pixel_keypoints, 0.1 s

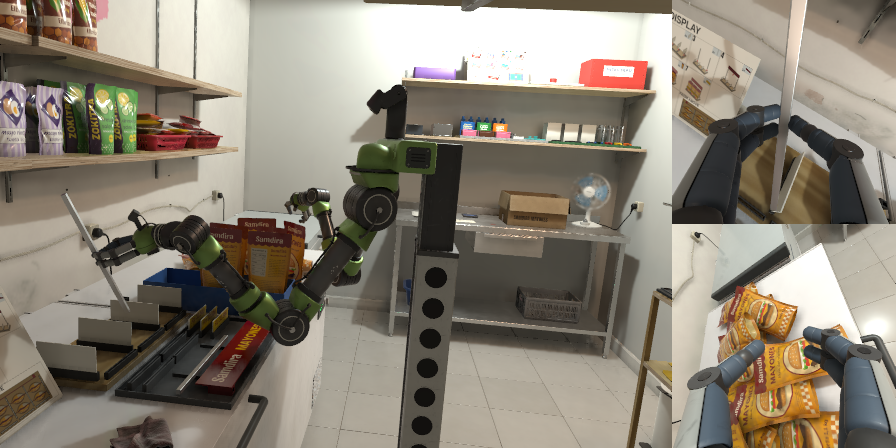R -177 -39 2368, -20 48 85, 86 50 -8, 42, tips 0 -30 146, 12 29 147, -12 29 147. L -579 78 1303, -92 35 -17, -31 -38 87, 6, tips 0 12 144, 12 -11 146, -12 -11 146. Base. Camera 1477, 6 -98 -17

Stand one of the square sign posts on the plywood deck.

R463465500453479500467492500t500500500i500500500m500500500 L283539478235546485232549488t500481490i500516493m500515493 B500500500
